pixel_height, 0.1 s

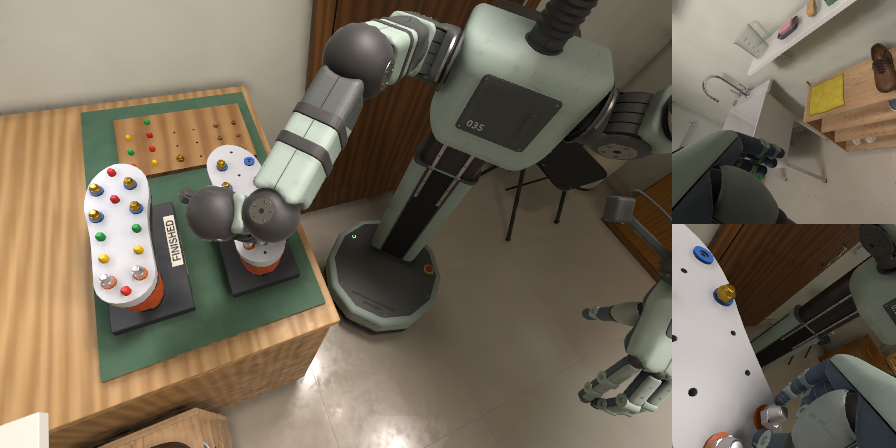R -33 546 306, 1 100 -1, 70 0 71, 15, tips 12 20 104, 13 60 105, 6 37 56, -8 35 51. L 350 357 76, 0 100 0, 38 0 92, 81, tips 13 10 103, 18 -89 104, 3 -89 105, -11 -90 102. Base. Camera 737, 13 84 52, 99 -15 0

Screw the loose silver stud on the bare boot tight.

R272233191500471501499t500499500i500500500m500500505r500499504 L590352379500500500500 B500500500
